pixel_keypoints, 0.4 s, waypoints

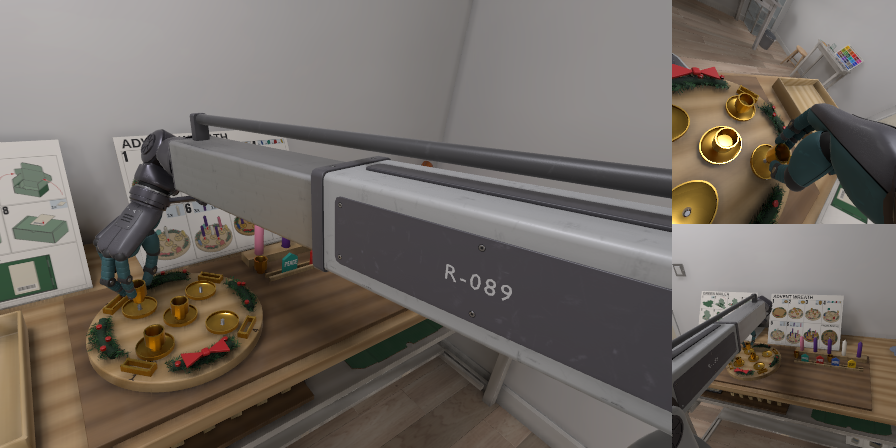R -340 103 647, -11 89 44, -38 37 -85, 23, tips 15 28 122, 24 65 123, 7 67 123, -8 29 64, -17 31 57. Base. Camera 493, 10 -90 -43

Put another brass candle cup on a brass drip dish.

R292501504308588494294600514t501508498i499495499m500497499r500500499l501500502 B500501500
